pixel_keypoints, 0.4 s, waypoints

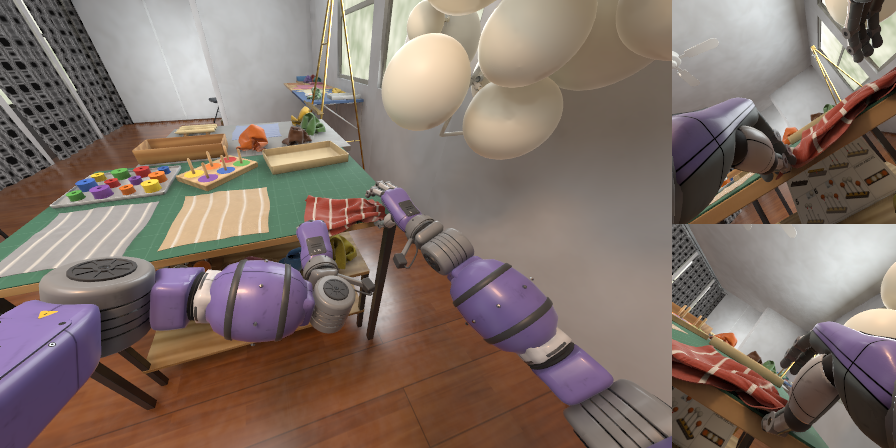R 102 -41 594, -35 2 94, -25 -97 -7, 61, tips 15 9 125, 21 85 125, 4 85 125, -13 86 122. L -55 32 560, -22 4 97, 17 99 0, 0, tips 12 -48 124, 21 -51 126, 1 -51 127, -13 -47 122. Base. Head 0 37. Camera 362, 0 -80 -60

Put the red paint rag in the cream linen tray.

R566469498541496498534456499t500505500i500494500m500495500r500495500 L485519500t508464481i497524488m505515492r500500500 E500500
